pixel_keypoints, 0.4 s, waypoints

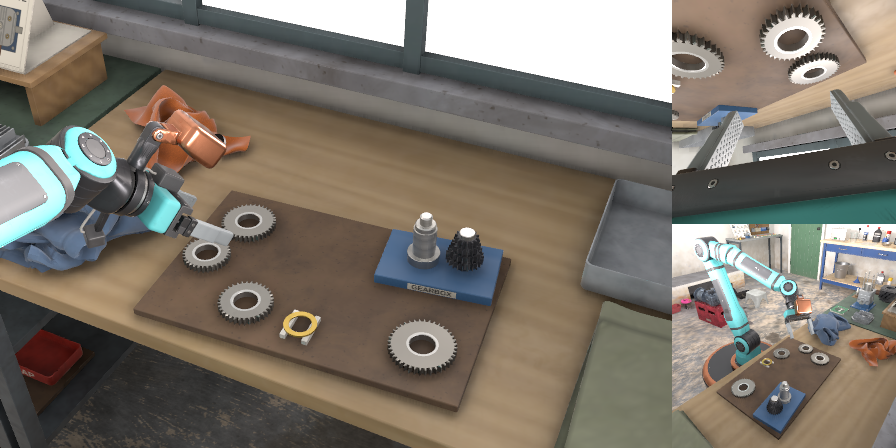R -186 -8 1184, 60 26 76, -59 -50 63, 93. Camera 1642, -1 -78 -63

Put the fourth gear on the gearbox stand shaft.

R295486536378547534342488532
